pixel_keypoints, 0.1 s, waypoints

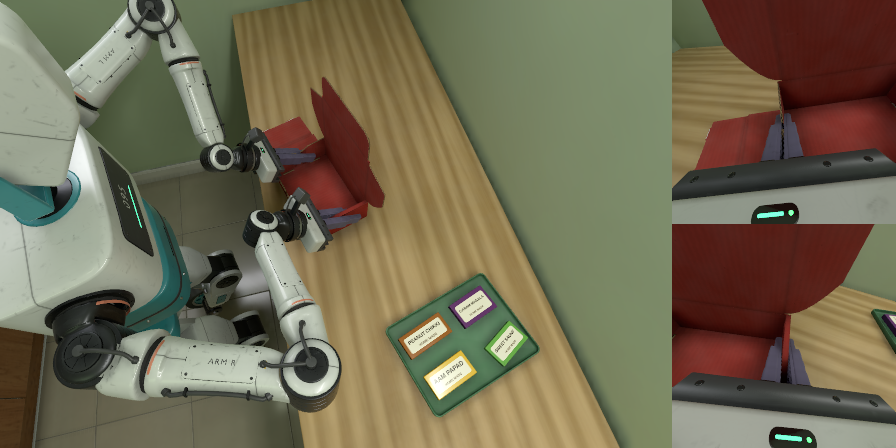R 42 -21 875, 74 -12 66, 47 79 -38, 9. L -73 -185 966, 76 -14 64, 47 79 -38, 2. Base. Camera 1685, -3 -42 -91

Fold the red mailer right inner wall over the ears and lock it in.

R479496506513479507520497504 L434399499473401501472395498 B500500500
